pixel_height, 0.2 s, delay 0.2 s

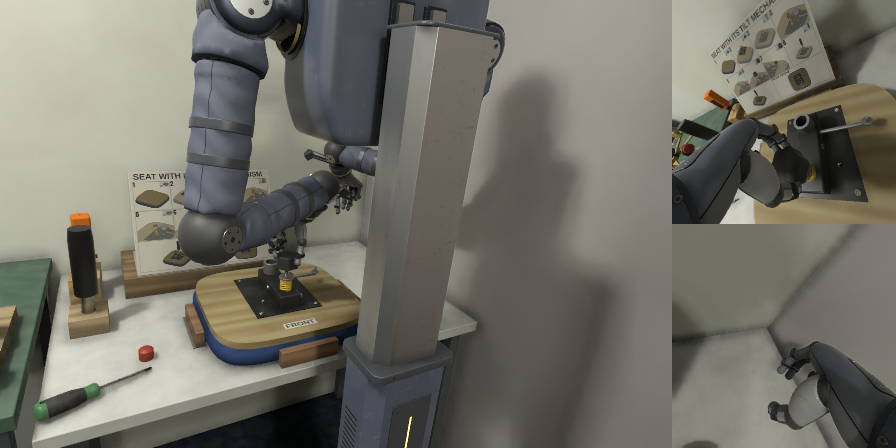R 50 368 1286, 0 100 0, 45 0 89, 41, tips 15 19 124, 24 75 125, 6 75 125, -10 40 66, -22 39 59. L -85 397 927, 0 100 0, 80 0 -61, 46, tips 15 -14 125, 24 -75 125, 6 -76 125, -10 -42 56, -22 -42 51. Base. Camera 589, 3 31 95, 100 -8 0

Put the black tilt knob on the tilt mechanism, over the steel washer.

R341207221500500500499t500501500m500500500r500500499l500500500 L287256189500500500485t502473494i498514497m500514496r500500500l501500500 B500500500
